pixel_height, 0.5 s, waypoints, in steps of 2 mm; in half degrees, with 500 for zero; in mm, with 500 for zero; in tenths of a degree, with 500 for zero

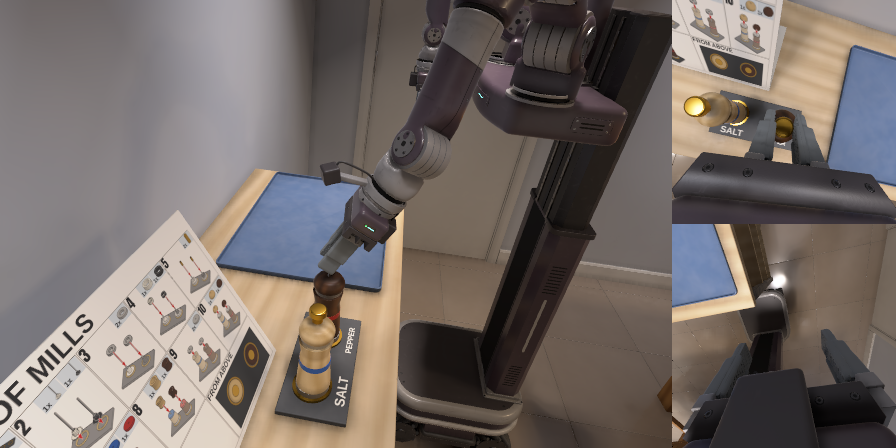R 286 367 1285, 0 100 0, 16 0 99, 94. L 21 401 548, -49 87 4, 7 0 100, 24. Base. Camera 1431, 4 52 85, 100 -8 0

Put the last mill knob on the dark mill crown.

R419111532501500500500 L329261511500500500476 B500500500
